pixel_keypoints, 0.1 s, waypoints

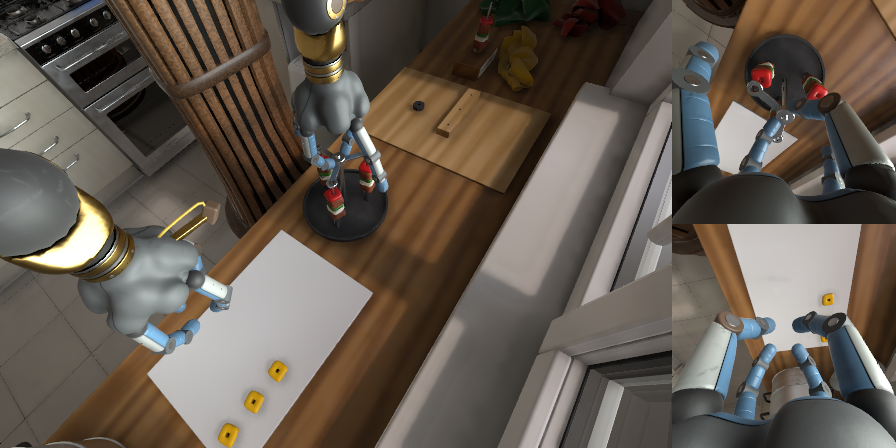R -219 125 477, 11 50 86, -3 86 -50, 42, tips 0 -31 179, 30 0 179, 0 31 179, -31 0 179. L 3 -139 616, 11 50 86, 70 -65 30, 22, tips 0 20 178, 116 0 177, 0 -21 178, -116 0 177. Camera 637, -11 -50 -86

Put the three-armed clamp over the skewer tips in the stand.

R311577502365592499355645503t500501500i500500500m500499499r500500500 L494327510505393505496405512t500490495i501500500m500514492r500500499
